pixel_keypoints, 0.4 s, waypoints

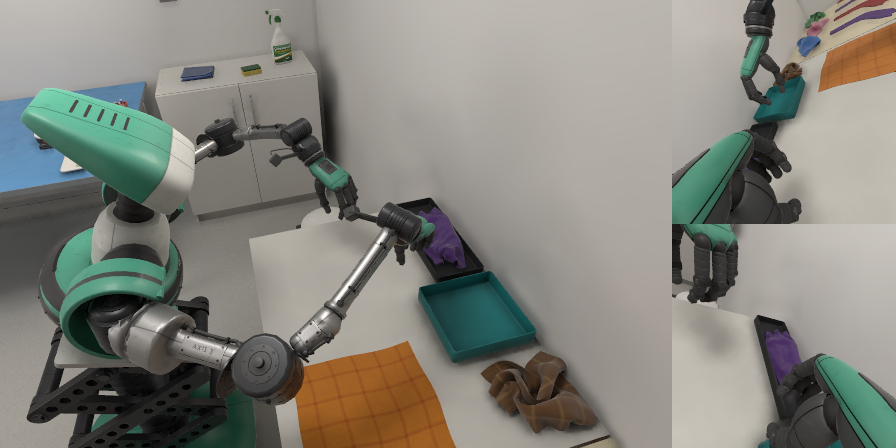R 156 64 968, 8 71 70, 41 -66 63, 32, tips 15 23 124, 21 70 125, 4 70 125, -13 71 122, -27 73 109. L -3 -32 1103, 12 82 56, -78 -27 56, 32, tips 14 -23 124, 21 -70 125, 4 -71 125, -13 -71 122, -27 -73 109. Base. Camera 802, -5 -78 -63

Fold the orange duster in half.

R546499504546571495543549498t500500500l500500500 L441471425445523438452539433t500500500l500500500 B500500500
